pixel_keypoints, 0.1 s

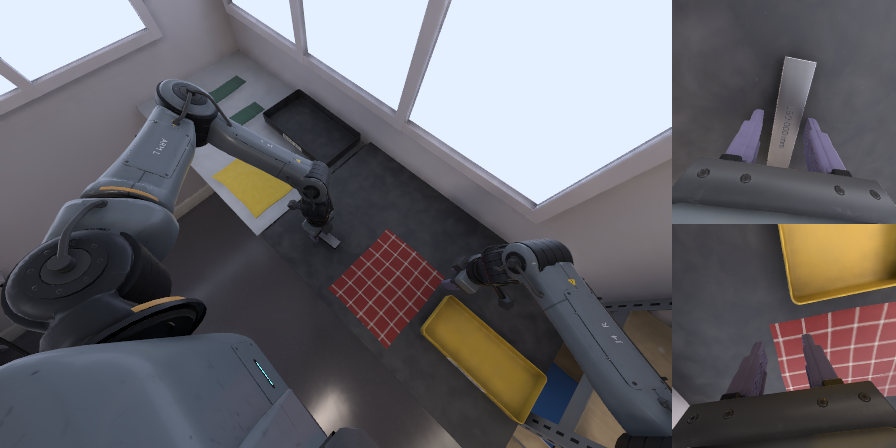R 347 161 700, -5 33 94, -71 65 -27, 45. L -55 29 821, 0 39 92, 62 -72 30, 50. Base. Camera 796, 0 -38 -92

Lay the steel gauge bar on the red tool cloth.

R639571499621568500608591500 L482492511490502509478523509 B500500500
